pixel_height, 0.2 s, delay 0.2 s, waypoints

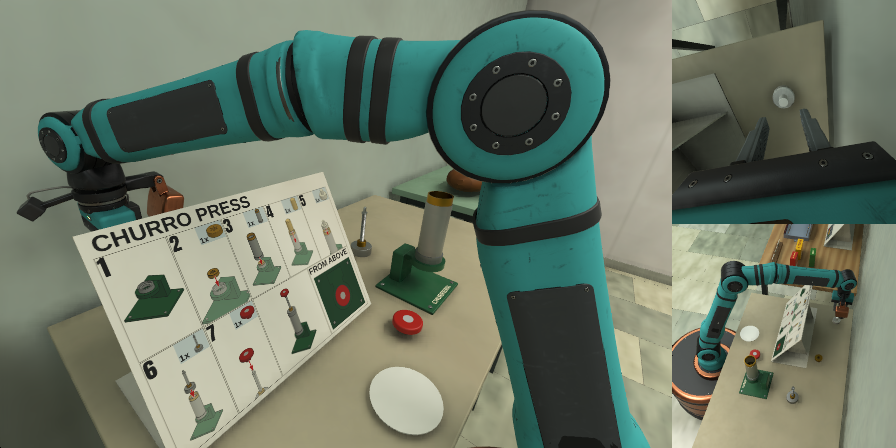R -364 320 471, 1 100 1, -78 0 62, 44. Base. Camera 435, 2 41 91, 100 -5 0

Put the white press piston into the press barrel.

R126285077500502500500 B500500500
